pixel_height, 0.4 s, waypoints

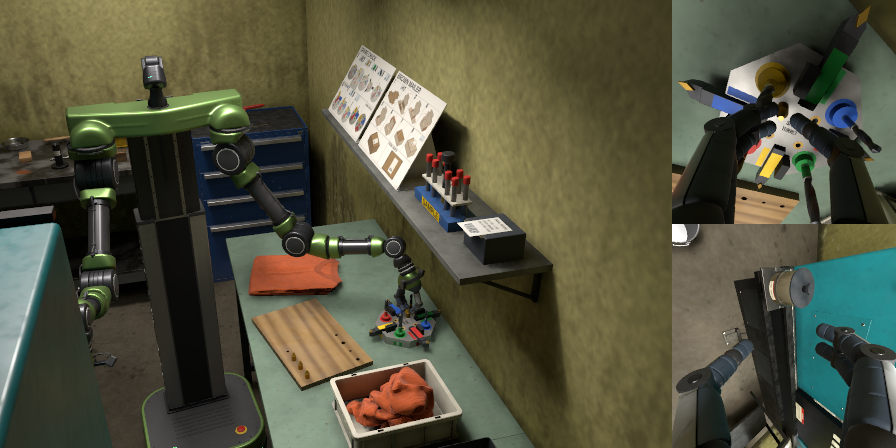R -634 1135 1208, 17 74 -65, 20 -67 -71, 70, tips 0 -44 146, 12 43 147, -12 43 147. L 238 1318 1901, 0 100 0, 70 0 -71, 13, tips 0 15 145, 12 -14 146, -12 -15 146. Base. Camera 1386, -1 46 89, 100 1 0

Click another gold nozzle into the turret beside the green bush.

R085411250500500500501t500499500i500501500m500501500 L398294141500507500500t500500500i500499500m500501501 B500500500
